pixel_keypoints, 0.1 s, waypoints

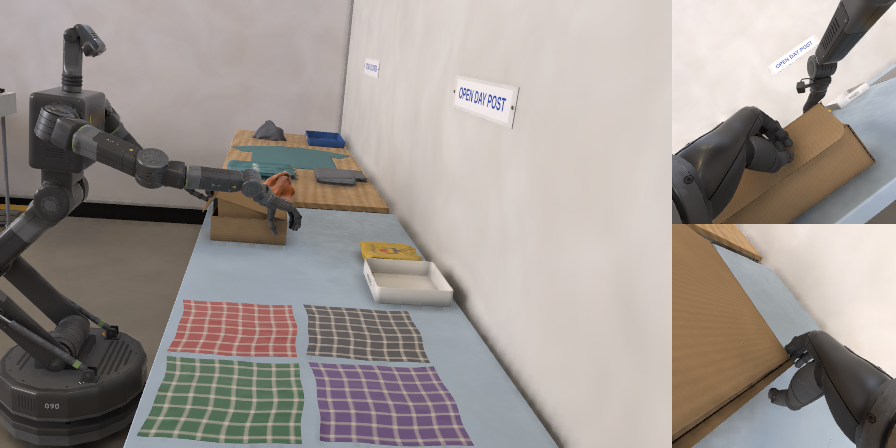R -179 15 2094, 8 92 39, 81 -29 51, 50, tips 15 15 125, 21 79 125, 4 79 125, -13 80 122, -28 82 109. L -453 -98 2165, 69 72 6, -70 64 31, 4, tips 15 -37 125, 21 -56 126, 4 -57 125, -13 -57 122, -28 -59 109. Base. Camera 674, 10 -96 -28

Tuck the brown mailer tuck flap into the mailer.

R443456500439509501454501499t500500500i500500500m500500500r500499500l501500500 L346416495t500500500i500500500m500500500r500500500l500499500 B500499500
